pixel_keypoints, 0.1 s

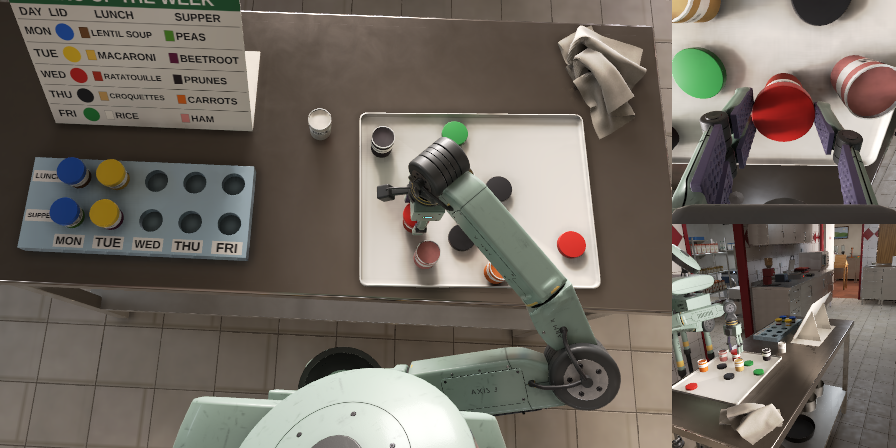R 156 -20 1102, 1 26 96, 0 96 -26, 52. Base. Camera 1129, -1 -27 -96

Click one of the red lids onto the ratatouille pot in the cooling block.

R590451494580459494581504496 B500500500
